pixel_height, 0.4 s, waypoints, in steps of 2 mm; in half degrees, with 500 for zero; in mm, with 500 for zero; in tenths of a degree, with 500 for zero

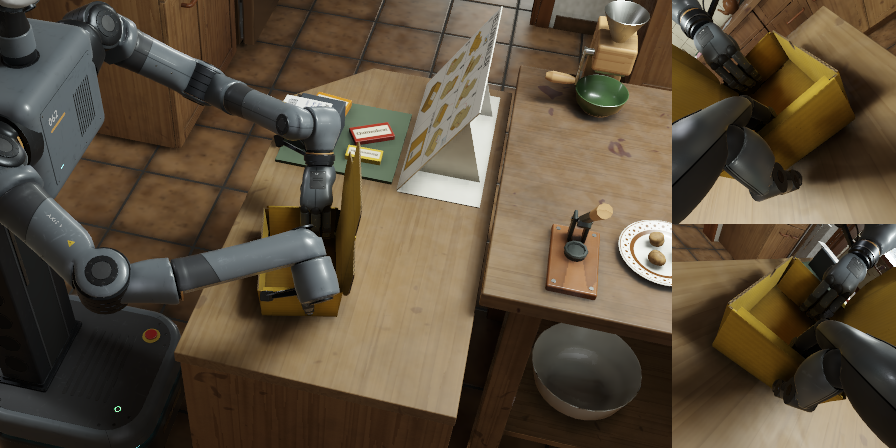R 3 1345 1084, 4 100 0, -1 0 100, 5, tips 17 40 122, 25 61 123, 6 61 124, -14 61 120. L 3 1355 1314, 4 100 -1, 2 1 100, 41, tips 17 -20 123, 26 -79 124, 6 -76 124, -15 -73 121. Base. Camera 2179, 3 72 70, 100 -4 0

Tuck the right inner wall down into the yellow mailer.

R308306414501500501495t501508498i500497499m500497499r500499500 L311222415500500500505t500504500i500500501m500498501r499493500 B500500500
